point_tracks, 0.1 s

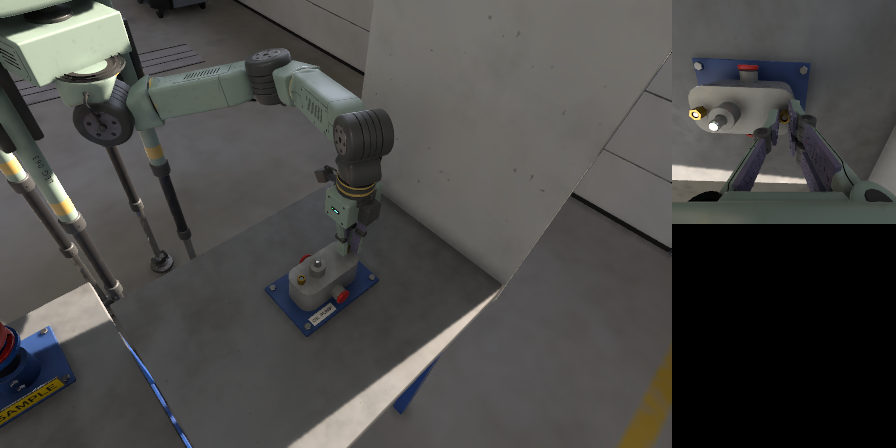R 21 38 740, -7 67 74, 71 -48 50, 11. Base. Camera 1501, 7 -67 -74
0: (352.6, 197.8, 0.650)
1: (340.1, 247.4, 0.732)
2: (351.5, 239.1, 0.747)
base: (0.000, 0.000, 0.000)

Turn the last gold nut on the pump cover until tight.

0: (352.7, 197.8, 0.650)
1: (337.0, 249.2, 0.728)
2: (354.6, 237.4, 0.751)
